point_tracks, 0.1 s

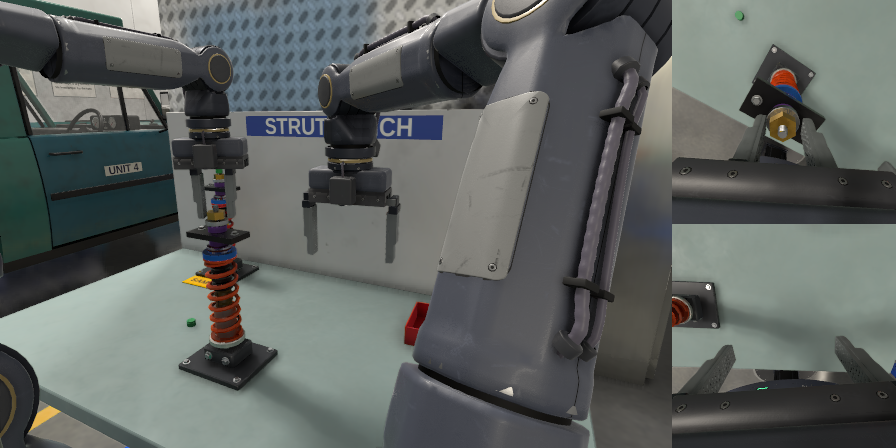R 21 38 593, 1 96 27, 95 8 -32, 110. L -203 -23 677, 1 96 27, 100 -1 1, 38. Base. Camera 455, -1 -96 -27
0: (349.3, 167.8, 0.561)
1: (308.8, 244.1, 0.613)
2: (392.3, 252.9, 0.572)
10: (209.1, 137.5, 0.645)
11: (232.8, 209.3, 0.677)
12: (198.6, 209.7, 0.677)
base: (0.000, 0.000, 0.000)

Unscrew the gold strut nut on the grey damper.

0: (349.4, 167.9, 0.561)
1: (308.9, 244.2, 0.614)
2: (392.4, 253.0, 0.572)
10: (209.2, 137.7, 0.645)
11: (228.8, 211.5, 0.664)
12: (203.2, 208.0, 0.690)
